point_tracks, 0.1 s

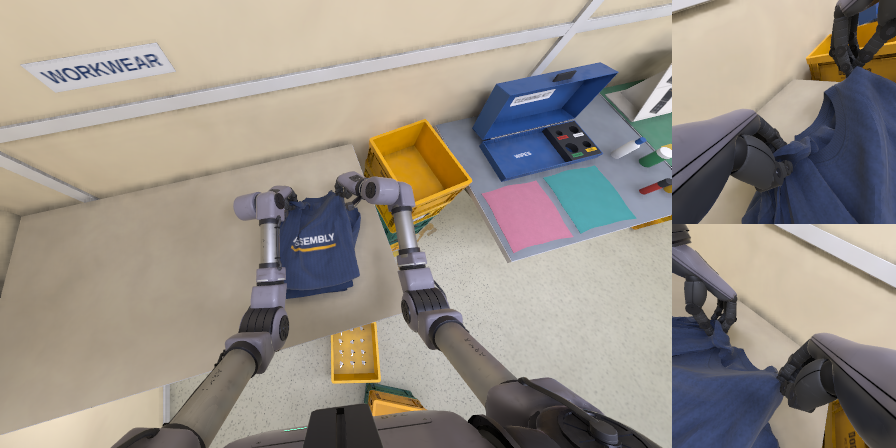R 19 -101 802, -19 36 91, -49 -84 23, 0, tips 12 52 119, 21 57 125, 5 56 125, -11 51 122, -29 52 109. L -161 -64 833, 20 40 90, -22 91 -35, 0, tips 15 -46 122, 21 -59 125, 5 -57 125, -11 -55 122, -30 -56 110. Base. Camera 834, 0 -36 -93
0: (348.7, 176.4, 0.693)
1: (341.8, 197.2, 0.800)
2: (339.0, 192.7, 0.804)
3: (0.012, 0.052, 0.119)
4: (0.021, 0.057, 0.125)
5: (0.005, 0.056, 0.125)
6: (-0.011, 0.051, 0.122)
7: (-0.029, 0.052, 0.109)
10: (277.9, 188.6, 0.726)
11: (291.0, 208.2, 0.830)
12: (292.6, 203.5, 0.837)
13: (0.015, -0.046, 0.122)
14: (0.021, -0.059, 0.125)
15: (0.005, -0.057, 0.125)
16: (-0.011, -0.055, 0.122)
17: (-0.030, -0.056, 0.110)
base: (0.000, 0.000, 0.000)

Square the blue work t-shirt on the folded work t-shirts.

0: (348.8, 176.4, 0.693)
1: (341.8, 197.1, 0.800)
2: (339.0, 192.6, 0.804)
3: (0.020, 0.080, 0.100)
4: (0.019, 0.032, 0.113)
5: (0.005, 0.045, 0.119)
7: (-0.029, 0.051, 0.109)
10: (278.3, 187.6, 0.727)
11: (290.9, 208.6, 0.829)
12: (293.3, 201.4, 0.839)
13: (0.015, -0.032, 0.124)
14: (0.022, -0.059, 0.125)
15: (0.005, -0.059, 0.125)
16: (-0.011, -0.060, 0.122)
17: (-0.031, -0.061, 0.110)
